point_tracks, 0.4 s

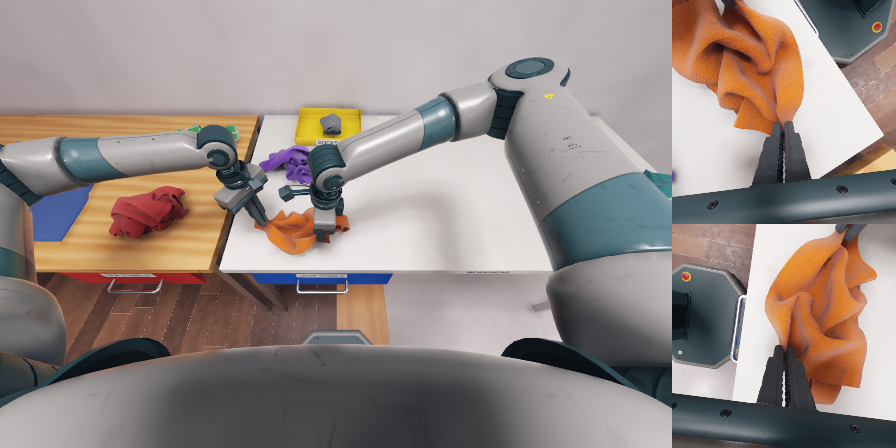R -44 34 642, -11 54 84, -3 -84 54, 4. L -220 -8 672, 9 58 81, -48 74 -47, 4. Base. Head 0 57. Camera 1427, 0 -54 -84
0: (322.5, 210.2, 0.541)
1: (319.7, 238.5, 0.635)
2: (319.7, 231.1, 0.648)
10: (245.0, 192.8, 0.574)
11: (259.2, 223.2, 0.666)
12: (264.3, 217.3, 0.677)
base: (0.000, 0.000, 0.000)
head: (0.001, 1.000)

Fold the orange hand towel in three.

0: (338.0, 179.3, 0.481)
1: (332.7, 214.9, 0.576)
2: (332.6, 208.6, 0.587)
10: (238.3, 166.1, 0.505)
11: (256.7, 203.3, 0.598)
12: (260.3, 197.8, 0.609)
head: (-0.001, 0.999)
